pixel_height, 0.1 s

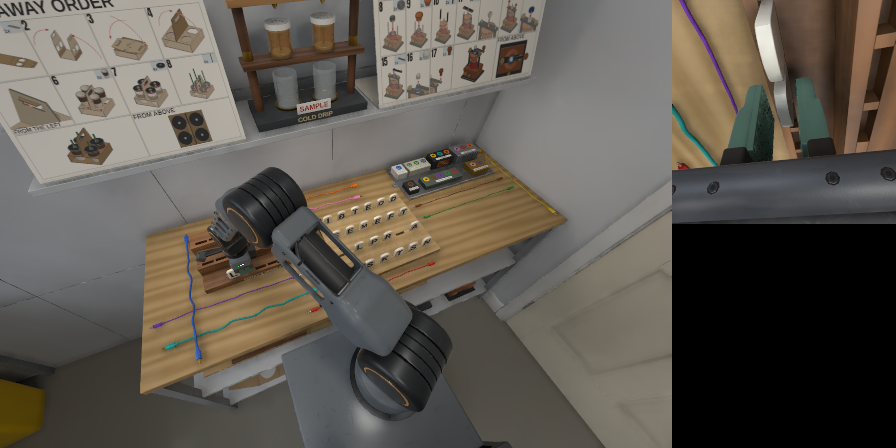R -285 744 417, 0 100 0, -40 0 92, 21. Base. Camera 804, 0 79 62, 100 0 0

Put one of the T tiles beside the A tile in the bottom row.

R247261081500500500500 B500500500
